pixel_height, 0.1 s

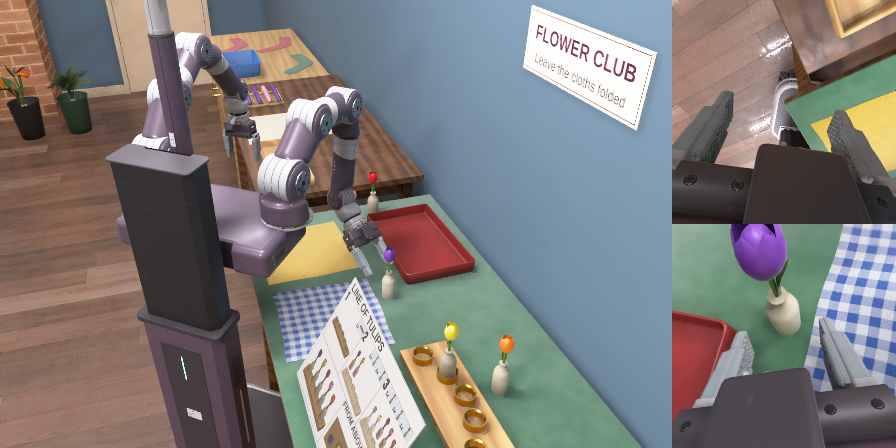R 91 996 1351, 45 68 -58, -79 1 -61, 66. L -337 859 1818, 0 100 0, 92 0 -39, 94. Base. Camera 1074, -2 53 85, 100 3 0

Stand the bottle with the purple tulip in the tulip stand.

R381271068500500500500 L243154214500500500500 B500500500
